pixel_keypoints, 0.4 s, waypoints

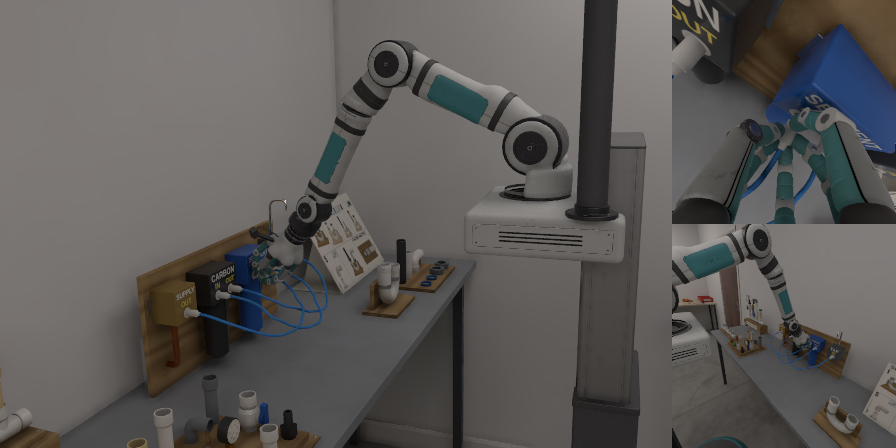R -186 138 1782, -53 70 49, 62 -8 78, 11, tips 0 -12 147, 23 -8 145, 9 12 147, -7 12 145, -11 -4 145. Base. Camera 711, -4 -98 -22

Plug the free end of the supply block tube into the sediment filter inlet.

R453532502426576504431575499t500517490i482506490m485480484r510484488l519506487 B500500500
